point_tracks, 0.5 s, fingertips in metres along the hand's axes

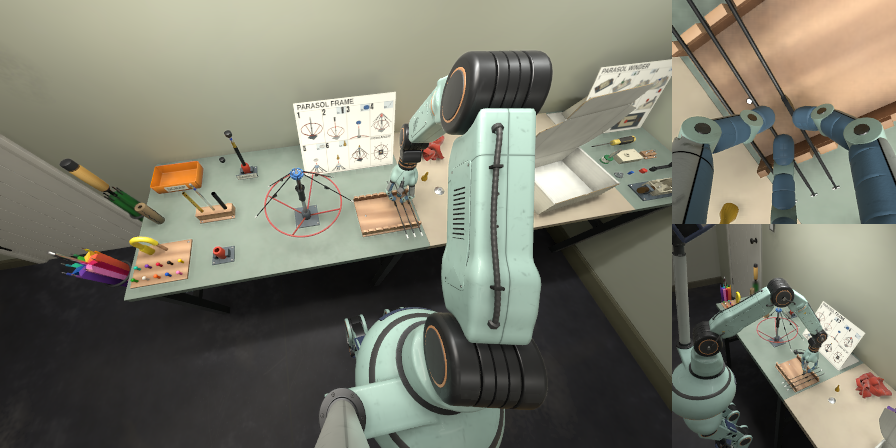R 238 -102 853, 4 61 79, -65 -59 48, 18, tips 0 -17 147, 14 8 146, -15 8 146. Base. Camera 774, 0 -46 -89
0: (404.2, 171.3, 0.758)
1: (401.5, 198.9, 0.844)
2: (393.8, 193.6, 0.862)
3 thumb: (0.000, -0.017, 0.147)
4 index: (0.014, 0.008, 0.146)
5 middle: (-0.015, 0.008, 0.146)
base: (0.000, 0.000, 0.000)

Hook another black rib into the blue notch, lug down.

0: (402.0, 178.1, 0.779)
1: (399.6, 204.5, 0.864)
2: (392.1, 199.2, 0.883)
